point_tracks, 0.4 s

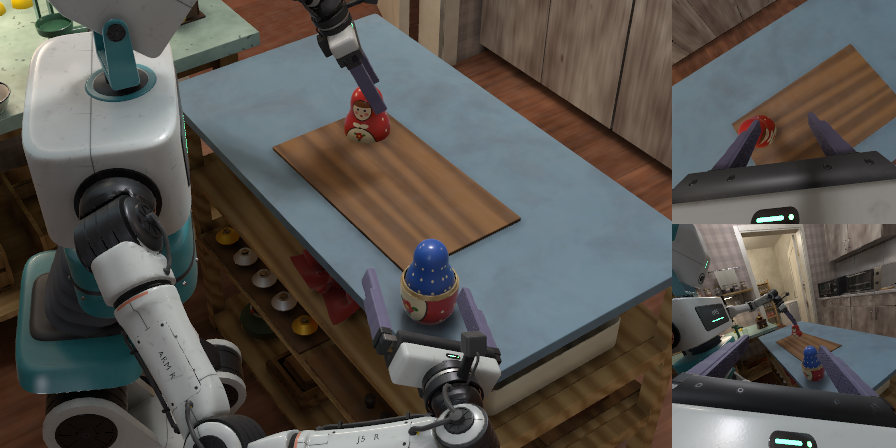R 108 87 1327, -15 -59 80, 93 20 32, 128. L 74 -252 1923, 44 65 62, 12 64 -76, 88. Camera 1214, -3 -76 -65
0: (437.9, 351.9, 1.231)
1: (365.7, 278.9, 1.303)
2: (466.6, 299.3, 1.350)
10: (346.6, 43.4, 1.849)
11: (378.1, 106.8, 1.882)
12: (369.7, 76.4, 1.964)

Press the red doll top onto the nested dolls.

0: (438.2, 352.2, 1.231)
1: (366.0, 279.2, 1.303)
2: (466.8, 299.6, 1.350)
10: (339.7, 29.6, 1.911)
11: (371.7, 90.1, 1.947)
12: (360.8, 61.5, 2.028)
